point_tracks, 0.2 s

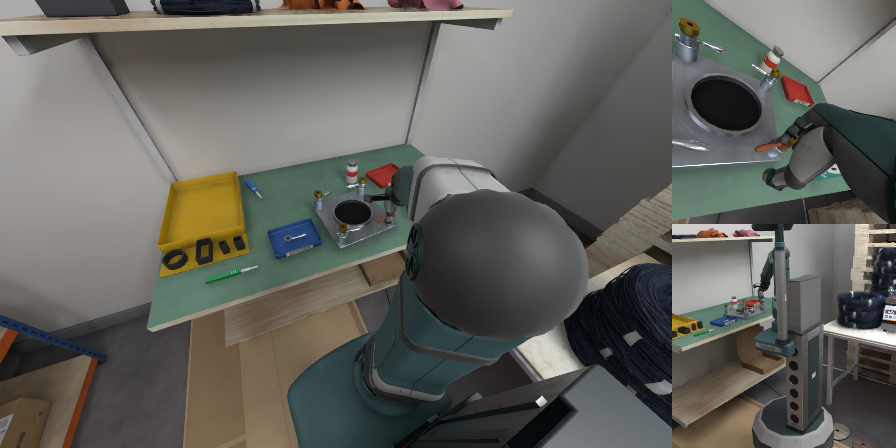R 166 -28 717, 0 69 72, 18 -71 68, 32, tips 15 14 124, 16 78 126, 7 44 74. Base. Head -26 46. Camera 593, 0 -70 -72
0: (393.7, 183.6, 0.631)
1: (386.6, 220.0, 0.699)
2: (386.9, 209.0, 0.735)
3: (0.015, 0.014, 0.124)
4: (0.016, 0.078, 0.126)
5: (0.007, 0.044, 0.074)
base: (0.000, 0.000, 0.000)
head: (-0.449, 0.800)

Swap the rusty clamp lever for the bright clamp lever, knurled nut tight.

0: (398.3, 183.9, 0.630)
1: (390.4, 220.2, 0.699)
2: (391.1, 209.3, 0.734)
4: (0.015, 0.078, 0.126)
